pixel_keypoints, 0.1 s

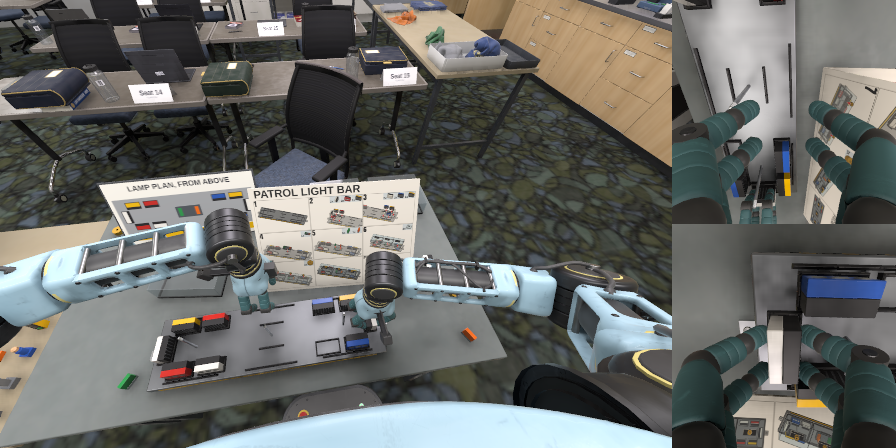R 83 228 614, -1 62 79, -98 13 -11, 21, tips 19 -18 130, 19 19 130, -19 18 131, -19 -19 130. L -162 154 552, 0 61 79, -9 -79 60, 39, tips 19 28 131, 19 -28 131, -19 -28 131, -19 28 131. Base. Camera 1532, 0 -61 -79

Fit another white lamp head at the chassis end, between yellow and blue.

R539609507537635504527638507t500510497i500483493m500482493r500518493 L411564501428585497425619504t500500500i500500500m500500500r500500500 B500500500
